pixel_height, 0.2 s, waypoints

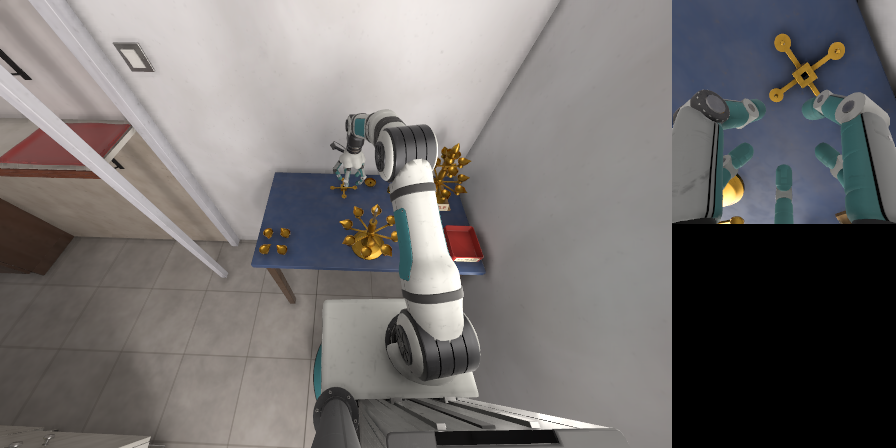R 61 716 716, -6 100 -1, 100 6 -1, 66, tips 0 -41 146, 39 -13 147, 24 33 147, -24 33 146, -39 -13 146. Base. Camera 845, 0 84 55, 100 0 0

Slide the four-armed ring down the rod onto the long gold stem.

R346177096501499501501t500500500i500500500m500500500r500500500l500500500 B500500500
